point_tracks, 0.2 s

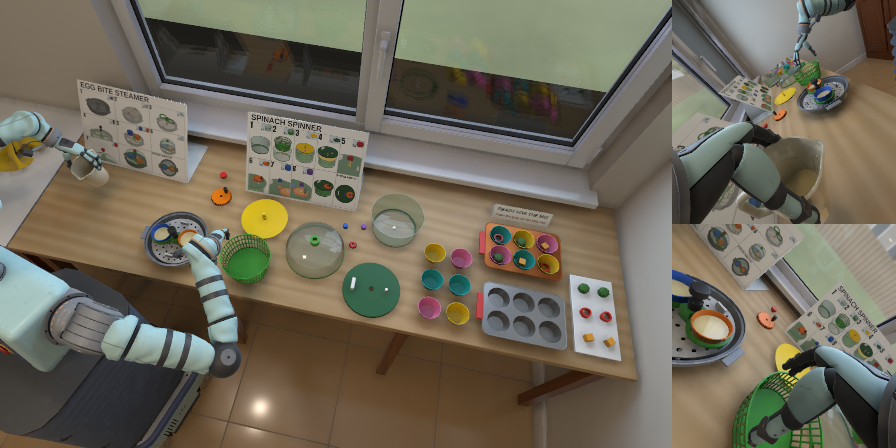R -363 79 1363, -3 52 85, 19 -84 51, 78, tips 13 -6 104, 18 84 106, 3 85 105. L -841 -190 1464, 6 65 75, -100 6 3, 79, tips 12 9 103, 18 -84 106, 3 -81 107. Base. Camera 1354, 3 -51 -86
0: (210.8, 228.9, 1.260)
1: (213.7, 262.2, 1.338)
2: (224.0, 234.9, 1.388)
3: (0.013, -0.006, 0.104)
4: (0.018, 0.084, 0.106)
5: (0.003, 0.085, 0.105)
10: (66.0, 138.0, 1.374)
11: (70.3, 167.5, 1.465)
12: (99.2, 165.6, 1.463)
13: (0.012, 0.009, 0.103)
14: (0.018, -0.084, 0.106)
15: (0.003, -0.081, 0.107)
base: (0.000, 0.000, 0.000)

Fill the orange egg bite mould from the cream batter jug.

0: (210.9, 228.9, 1.260)
1: (213.8, 262.2, 1.338)
2: (224.0, 235.0, 1.388)
5: (0.003, 0.084, 0.105)
10: (58.1, 134.3, 1.403)
11: (63.5, 165.6, 1.486)
12: (87.9, 163.7, 1.486)
13: (0.013, -0.031, 0.104)
14: (0.017, -0.056, 0.107)
15: (0.004, -0.062, 0.105)
